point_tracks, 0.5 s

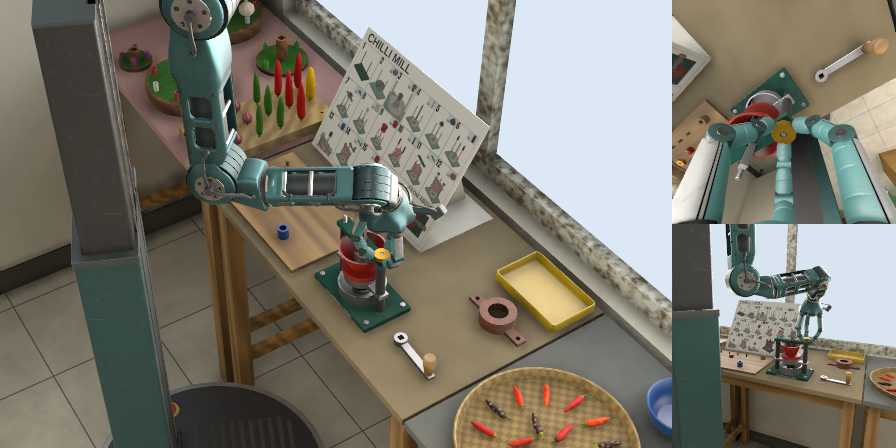R 85 53 2036, -5 68 73, -56 59 -59, 24, tips 0 -21 152, 17 10 152, -18 10 152. Base. Camera 1590, 0 -73 -68
0: (386.6, 206.8, 1.948)
1: (387.8, 244.8, 2.049)
2: (374.9, 259.3, 2.023)
3: (0.000, -0.021, 0.152)
4: (0.017, 0.010, 0.152)
5: (-0.018, 0.010, 0.152)
base: (0.000, 0.000, 0.000)

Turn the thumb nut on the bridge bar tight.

0: (386.2, 206.3, 1.948)
1: (392.3, 247.1, 2.045)
2: (369.9, 256.0, 2.027)
3: (0.000, -0.022, 0.152)
4: (0.019, 0.011, 0.152)
5: (-0.020, 0.012, 0.153)
